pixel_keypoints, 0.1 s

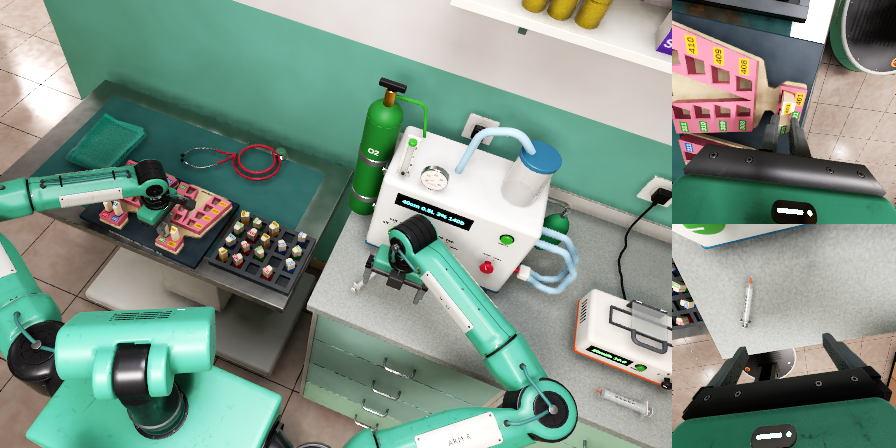R 126 146 1138, -11 58 81, 93 36 -13, 110. L -469 11 1372, -13 57 81, -39 72 -57, 15. Camera 1248, 11 -58 -81

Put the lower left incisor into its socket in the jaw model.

R566553501 L321466504326512505332501502
